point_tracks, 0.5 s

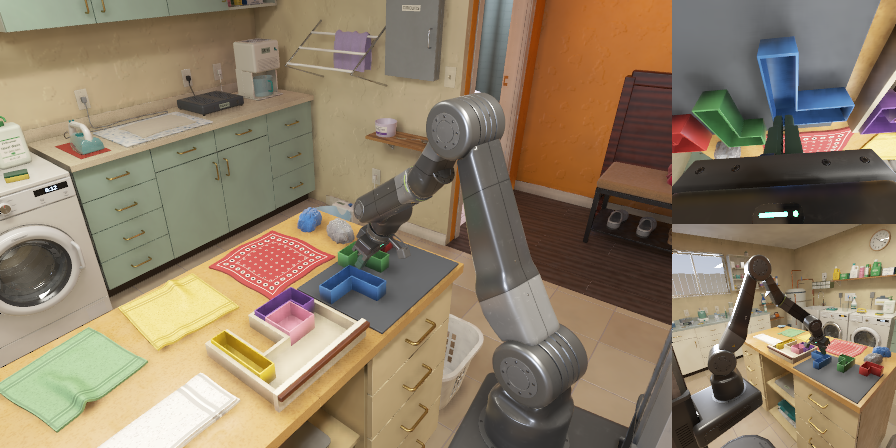R 69 108 1298, -31 66 68, -65 38 -66, 2. Camera 807, -3 -88 -48
0: (376.2, 234.3, 1.216)
1: (362.4, 260.5, 1.305)
2: (357.5, 264.0, 1.291)

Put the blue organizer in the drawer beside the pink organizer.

0: (376.2, 241.5, 1.226)
1: (362.9, 266.7, 1.317)
2: (357.2, 270.8, 1.300)
